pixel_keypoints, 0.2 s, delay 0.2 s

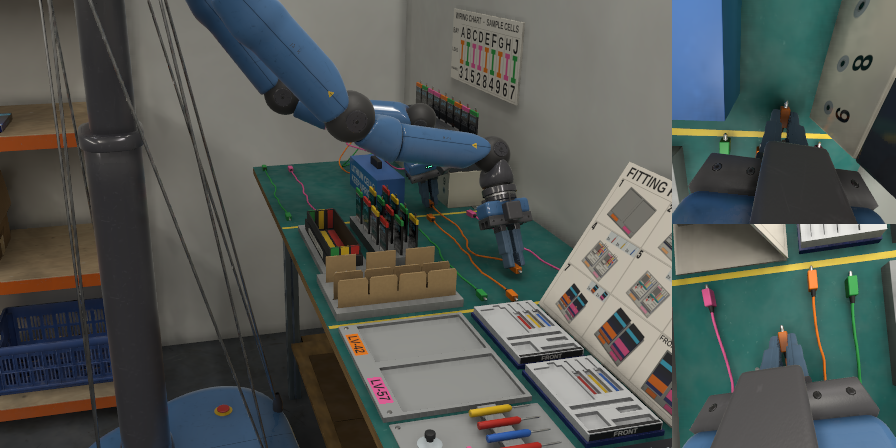R 355 74 1485, 17 97 -16, -95 12 -29, 12. L 234 -61 1854, 17 82 54, 95 -28 13, 12. Base. Camera 622, -1 -94 -35

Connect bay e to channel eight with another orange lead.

R644427530666506535659509535 L579371503591434499583436503 B500500500
